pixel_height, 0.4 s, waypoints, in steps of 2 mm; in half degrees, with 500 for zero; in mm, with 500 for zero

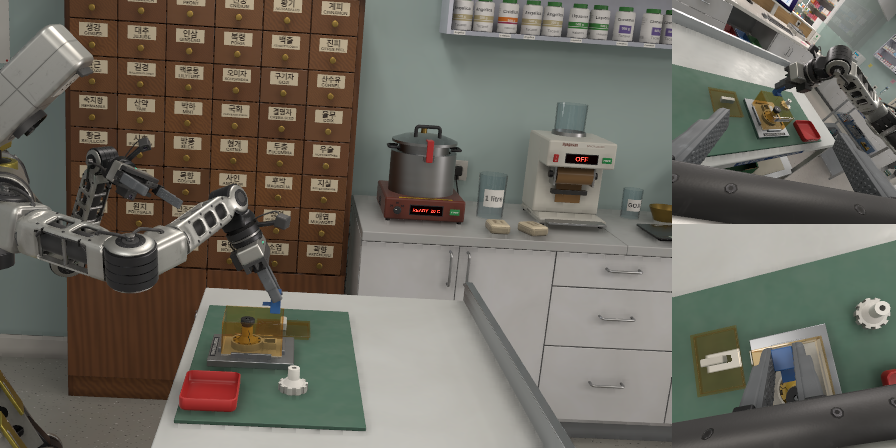R -84 556 1620, 49 87 2, 4 0 -100, 19. L -365 426 1856, 77 24 -59, -49 -38 -79, 110. Camera 1540, 2 24 97, 100 -7 0

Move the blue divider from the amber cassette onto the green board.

R313285503500500500495 L159195557
